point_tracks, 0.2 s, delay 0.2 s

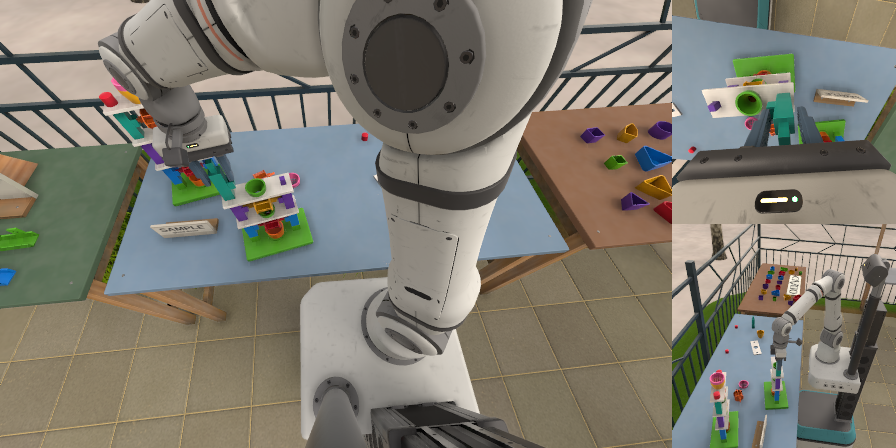R -241 -97 515, -1 48 88, -95 27 -15, 36. Base. Camera 703, 0 -49 -87
0: (186.7, 128.1, 0.410)
1: (230.7, 172.3, 0.519)
2: (202.6, 178.8, 0.511)
base: (0.000, 0.000, 0.000)

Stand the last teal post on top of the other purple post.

0: (175.3, 109.0, 0.379)
1: (224.6, 160.3, 0.489)
2: (194.6, 167.0, 0.481)
